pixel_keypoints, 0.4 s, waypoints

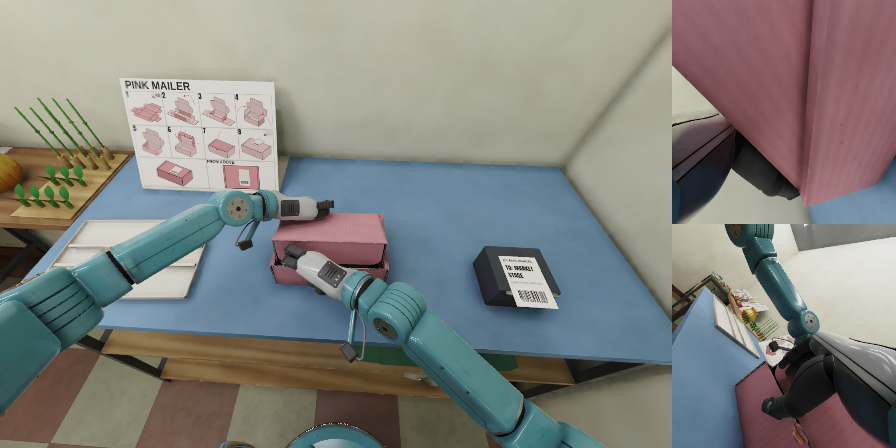R -72 97 554, -44 14 89, -68 -70 -22, 49, tips 15 14 125, 21 79 125, 4 77 125. L -64 -43 690, 16 -16 97, -99 -3 16, 63, tips 15 -8 125, 19 -86 125, 4 -88 125. Base. Head 0 50. Camera 574, 0 -64 -76

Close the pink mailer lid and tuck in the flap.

R487578487476594490449558486t500500500i500500500m499504501 L460502515457469498492474497t500506500i502495500m500498500 B500500500 E500500
